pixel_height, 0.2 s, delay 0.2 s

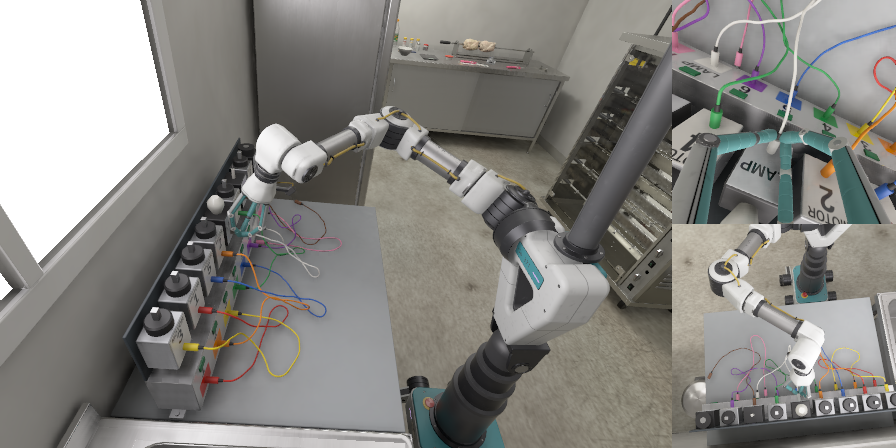R -204 610 712, -37 93 3, -10 -1 -99, 3, tips 0 -17 198, 3 -2 198, 1 2 199. Base. Camera 781, 6 61 79, 100 -9 0

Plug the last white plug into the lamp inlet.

R241232170500499501510t500512496i483495493m515489492 B500500500
